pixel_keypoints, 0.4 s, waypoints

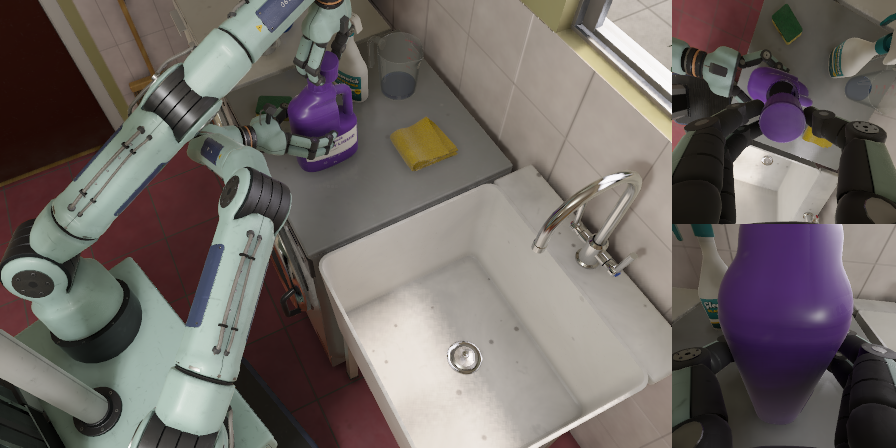R -44 -239 1368, 84 -24 49, 49 72 -49, 85, tips 0 -56 176, 15 52 178, -15 51 178. L -22 -341 1194, -5 42 91, 61 -70 36, 47, tips 0 35 176, 15 -34 178, -15 -35 178. Camera 1998, -6 -53 -85

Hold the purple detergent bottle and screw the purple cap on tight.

R437364500472336497490370503t500527496i500478497m500478497 L486198514490247511475270516t500475493i500519495m500520495
